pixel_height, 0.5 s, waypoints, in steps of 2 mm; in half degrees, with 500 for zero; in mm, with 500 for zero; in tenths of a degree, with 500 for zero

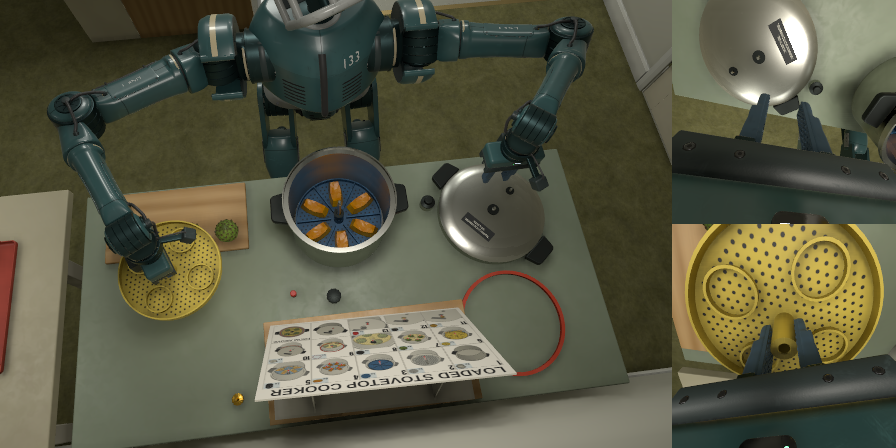R -356 983 256, -1 100 0, 51 0 -86, 25. L 362 938 451, 0 100 0, -99 0 -13, 34. Base. Camera 1962, 1 94 34, 100 -1 0

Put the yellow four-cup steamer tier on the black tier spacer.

R240225514500434500491 L495175512 B500500500
